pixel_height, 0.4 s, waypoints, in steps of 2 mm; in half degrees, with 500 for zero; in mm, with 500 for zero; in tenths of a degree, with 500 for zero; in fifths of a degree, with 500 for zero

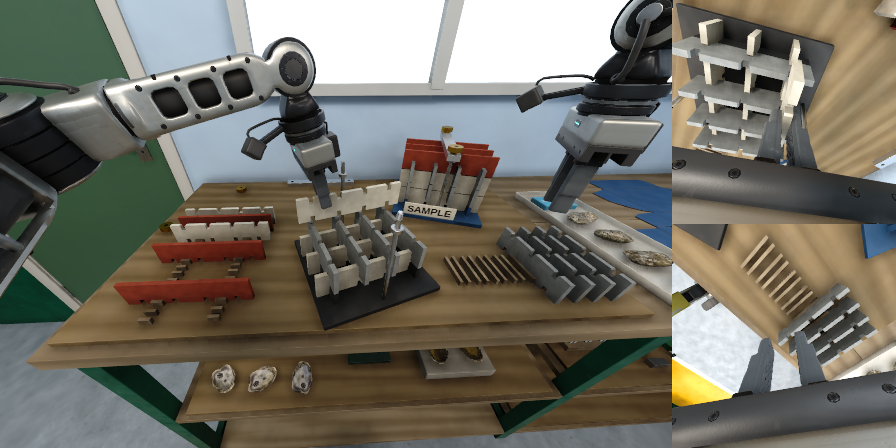R 340 169 302, 3 100 -2, 45 0 89, 24. L -23 209 372, 19 98 7, -35 0 94, 8. Base. Head 10 36. Camera 1212, 0 58 81, 100 0 0

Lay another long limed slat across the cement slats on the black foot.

R567223500503561503500 L323199502500500500492 B500500500 E500500
